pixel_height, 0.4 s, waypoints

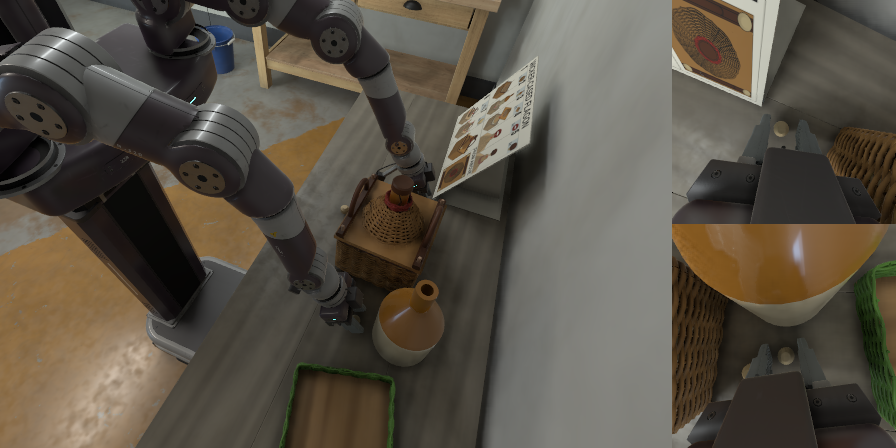R 78 741 294, 47 88 -6, -14 1 -99, 38. L 278 725 631, 48 88 -7, -15 0 -99, 38. Base. Camera 766, 3 80 60, 100 -4 0

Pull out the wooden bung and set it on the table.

R353307075500500500500 L433165189501505500500 B500500500
